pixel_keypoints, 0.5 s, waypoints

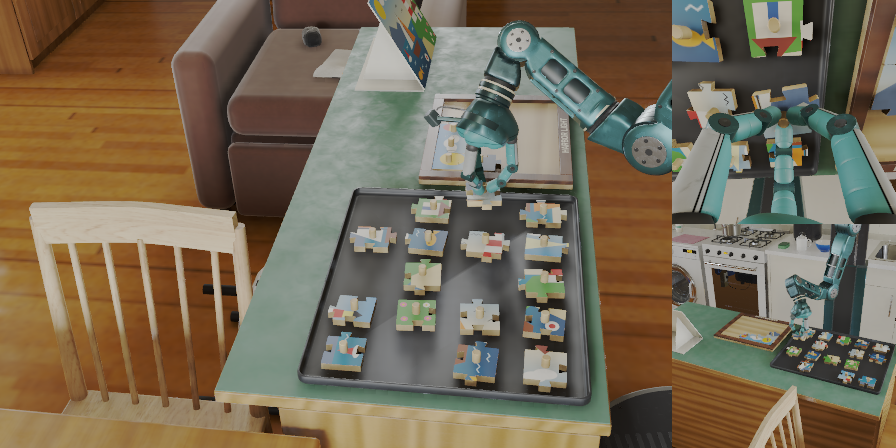R 253 -69 1486, 5 81 58, 69 -45 57, 7, tips 0 -12 152, 10 6 151, -10 6 151. Base. Camera 879, -7 -82 -57

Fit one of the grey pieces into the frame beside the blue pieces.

R608318529583400537584389536t500508496i490495495m510495495 B500500500
